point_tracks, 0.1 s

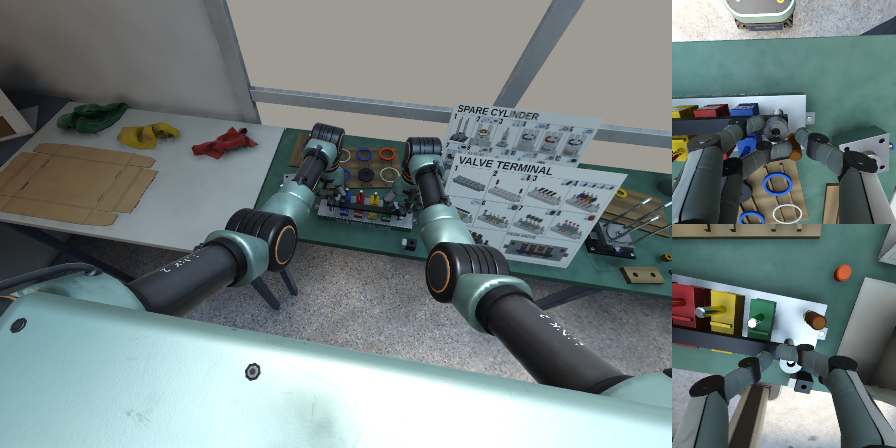R 199 -51 834, -1 49 87, 100 -6 4, 18, tips 0 -21 144, 12 0 138, -12 28 148. L -22 -85 854, -1 50 87, -97 -22 12, 17, tips 0 21 144, 12 -29 148, -12 2 137. Base. Camera 787, 0 -50 -86
0: (409.1, 182.0, 0.730)
1: (393.5, 206.7, 0.834)
2: (405.7, 206.1, 0.835)
3: (0.000, -0.021, 0.144)
4: (0.012, 0.000, 0.138)
5: (-0.012, 0.028, 0.148)
10: (327.5, 170.7, 0.751)
11: (322.4, 194.9, 0.857)
12: (333.8, 197.3, 0.852)
13: (0.000, 0.021, 0.144)
14: (0.012, -0.029, 0.148)
15: (-0.012, 0.002, 0.137)
base: (0.000, 0.000, 0.000)

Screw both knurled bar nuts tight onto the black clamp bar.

0: (410.0, 183.3, 0.730)
1: (390.6, 208.3, 0.833)
2: (410.5, 207.1, 0.835)
3: (0.000, -0.027, 0.145)
4: (0.012, 0.041, 0.147)
5: (-0.012, 0.027, 0.147)
10: (328.5, 172.0, 0.749)
11: (319.5, 195.5, 0.857)
12: (338.8, 199.6, 0.849)
13: (0.000, 0.027, 0.145)
14: (0.012, -0.027, 0.147)
15: (-0.012, -0.042, 0.146)
base: (0.000, 0.000, 0.001)
